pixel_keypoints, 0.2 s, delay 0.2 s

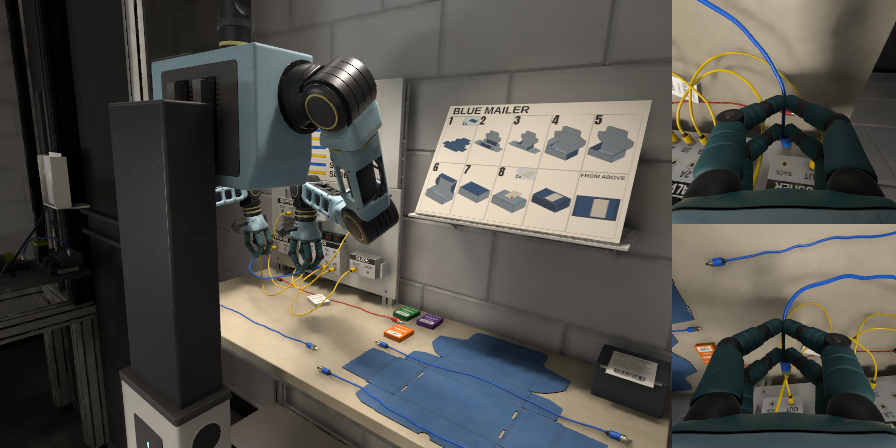R -83 119 1148, -1 98 20, -67 -16 73, 0, tips 19 -8 129, 19 5 128, -19 8 130, -19 -7 129. L -258 99 1424, 15 96 22, -75 -3 66, 0, tips 19 6 129, 19 -5 128, -19 -7 130, -19 7 130. Base. Camera 520, 2 -98 -21

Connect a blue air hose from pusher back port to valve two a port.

R467498506469561507464559506t500504499i500495498m500492497r500507497 L424490512429539512432540513t500491496i500514493m500517491r500484492 B500500500
